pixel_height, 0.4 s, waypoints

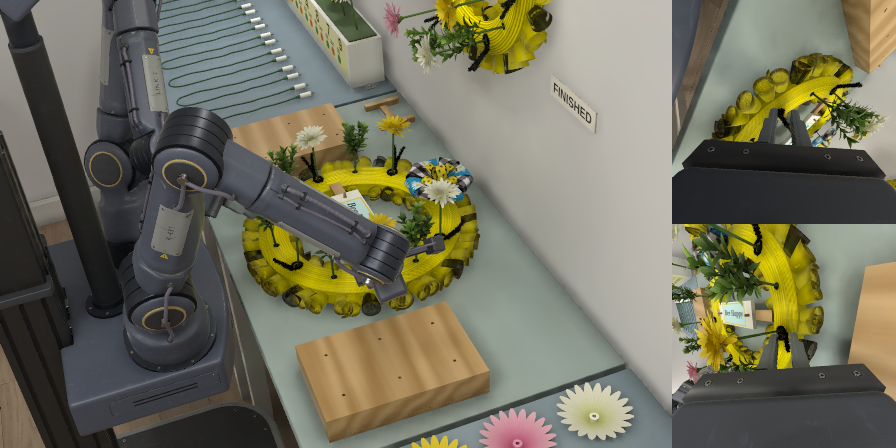R -32 1058 1229, -3 74 67, 31 64 -70, 17. L -263 1058 1449, 63 75 21, 44 -57 70, 18. Base. Camera 1136, -6 61 79, 99 10 0

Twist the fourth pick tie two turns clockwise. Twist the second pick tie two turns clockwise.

R379273079499531528494 L251206079557567520493
